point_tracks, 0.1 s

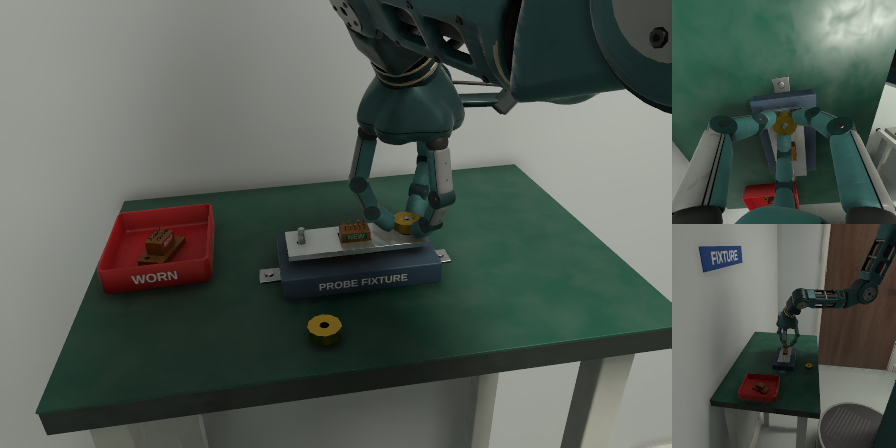R 73 -8 570, 3 87 48, -48 44 -76, 22, tips 0 -19 151, 17 10 152, -16 9 152. Base. Camera 326, -4 -88 -48
0: (409.8, 101.1, 0.512)
1: (413.6, 206.8, 0.586)
2: (398.0, 224.1, 0.554)
3: (0.000, -0.019, 0.151)
4: (0.017, 0.010, 0.152)
5: (-0.016, 0.009, 0.152)
base: (0.000, 0.000, 0.000)

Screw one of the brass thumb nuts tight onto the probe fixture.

0: (410.3, 100.3, 0.511)
1: (413.0, 209.6, 0.578)
2: (399.8, 220.0, 0.560)
3: (0.000, 0.004, 0.137)
4: (-0.017, -0.009, 0.126)
5: (0.017, -0.009, 0.127)
